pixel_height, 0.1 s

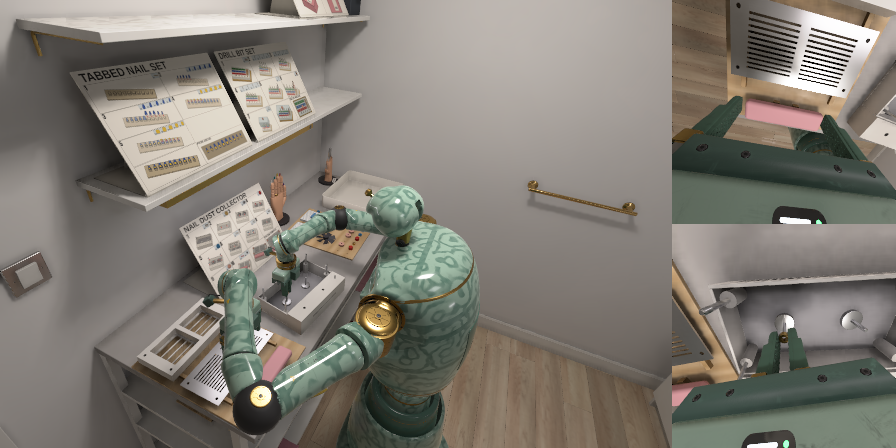R -114 902 926, 0 100 0, 40 0 92, 13. L -197 817 635, -1 100 0, 43 1 90, 110. Base. Camera 971, 4 55 84, 100 -7 0

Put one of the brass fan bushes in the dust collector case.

R286292059500500500487 L243341154
